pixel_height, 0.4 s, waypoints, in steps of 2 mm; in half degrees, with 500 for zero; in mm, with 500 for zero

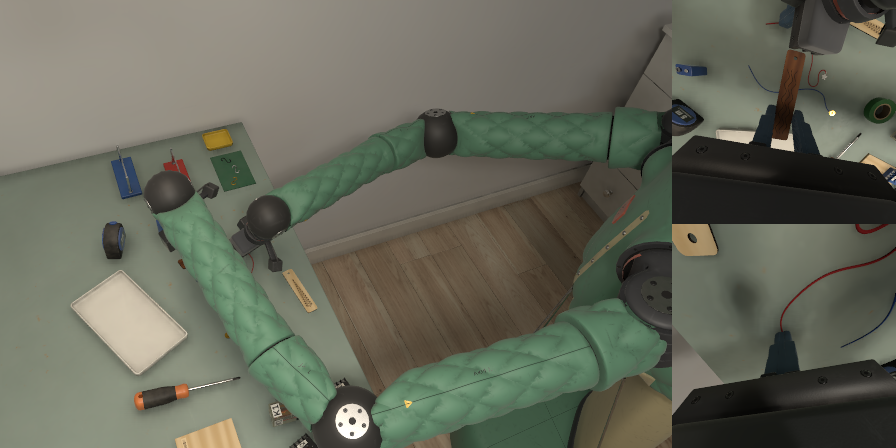R -114 1173 856, -27 92 29, -73 0 -69, 0. L -206 1060 749, 10 99 9, 64 0 -77, 24. Camera 1988, 6 78 62, 100 -8 0

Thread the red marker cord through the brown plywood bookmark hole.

R246241425491509494501 L200274464503472498494
